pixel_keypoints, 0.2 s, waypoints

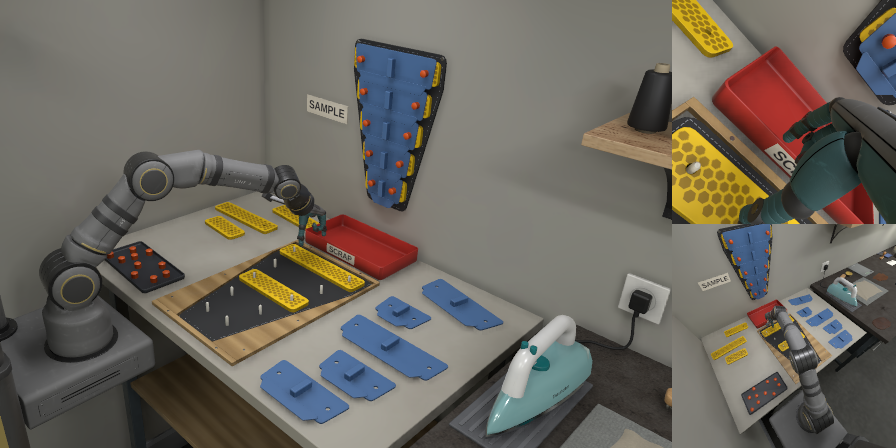R -60 34 1600, -3 89 45, 70 -30 65, 47, tips 13 -2 104, 12 79 106, 5 36 62. Base. Camera 809, 4 -90 -44

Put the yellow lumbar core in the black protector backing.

R466437540458503541473493537t500501500i500500500m500500500 B500500500
